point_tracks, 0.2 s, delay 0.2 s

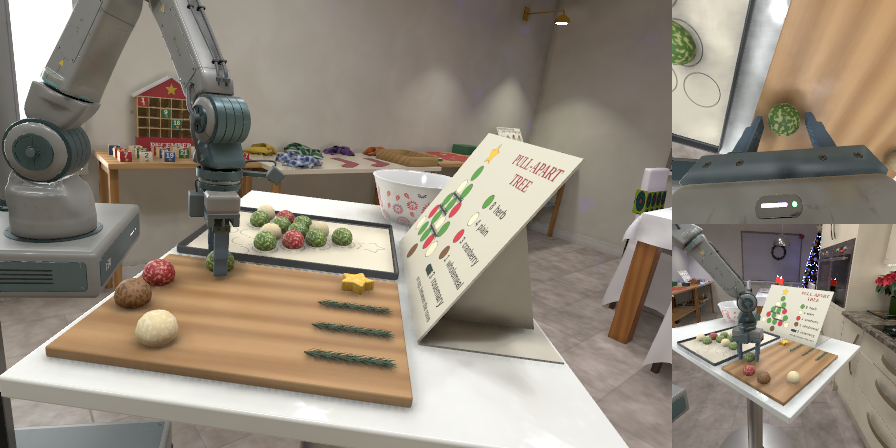R -193 59 704, -10 96 27, 38 29 -88, 60. Base. Camera 303, 10 -95 -28
0: (218.4, 186.9, 0.672)
1: (213.2, 250.7, 0.739)
2: (219.8, 268.5, 0.669)
base: (0.000, 0.000, 0.000)

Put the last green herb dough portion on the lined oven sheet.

0: (218.4, 186.9, 0.672)
1: (214.0, 252.7, 0.731)
2: (218.9, 266.1, 0.678)
